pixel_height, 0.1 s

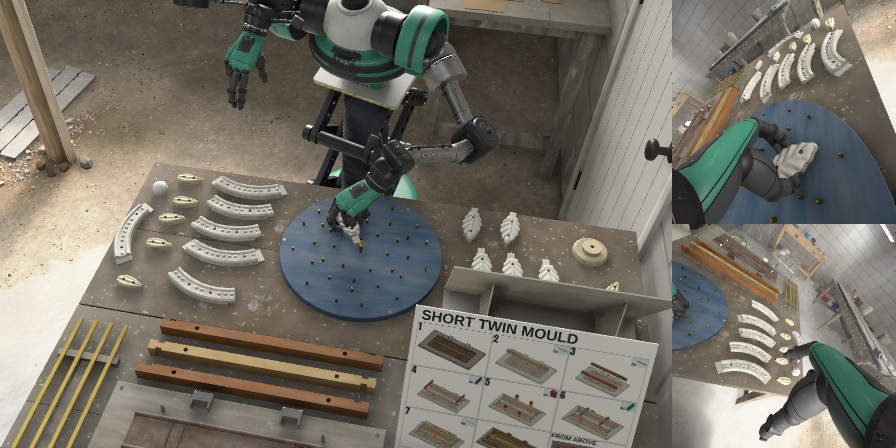R -192 1063 1421, 0 100 0, -48 0 -88, 96, tips 15 -12 123, 23 106 124, 6 106 125, -10 40 66, -21 39 60. L 47 1276 1187, -2 100 0, 94 2 33, 42, tips 15 -17 124, 24 -75 126, 6 -75 125, -10 -42 56, -22 -42 51. Base. Camera 1309, 1 73 68, 100 -1 0

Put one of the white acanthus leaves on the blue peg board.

R250090246t500500500i499500500m499500500r500500500l501499500 L348222031500500500501t500501500i500499500m500499500r500500501l501501501
